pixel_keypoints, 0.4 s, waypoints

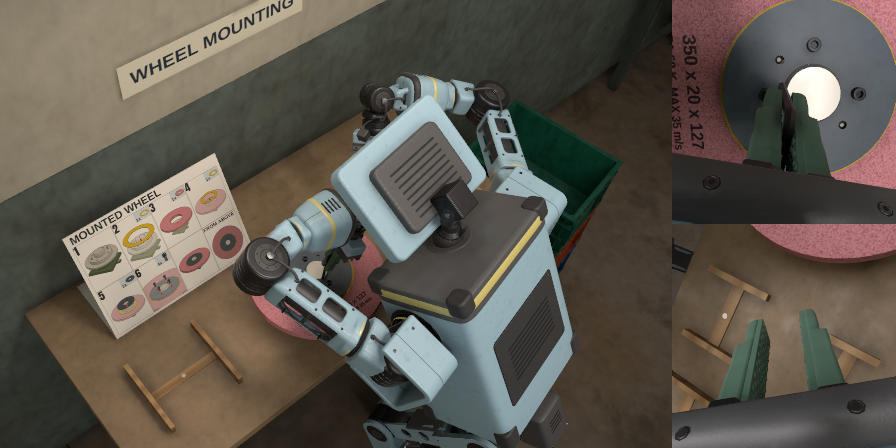R 99 -120 1981, -1 93 37, -98 -8 18, 24. L -18 97 1861, -37 67 64, -48 -73 49, 6. Base. Camera 1733, 6 -58 -81

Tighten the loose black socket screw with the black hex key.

R539362500545430500529428500 L514509501493558498498566500 B500500500
